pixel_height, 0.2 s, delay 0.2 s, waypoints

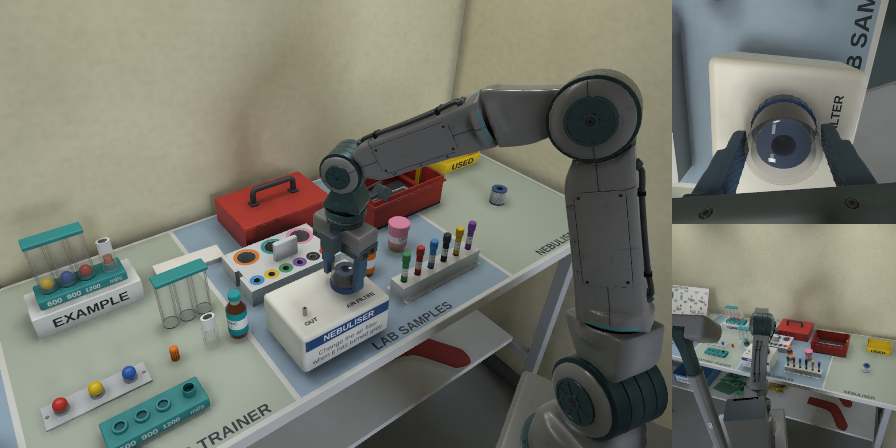R 21 613 714, 0 100 0, 72 1 -69, 61. Camera 736, 1 57 82, 100 -1 0

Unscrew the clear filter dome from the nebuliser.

R341272123499602500500
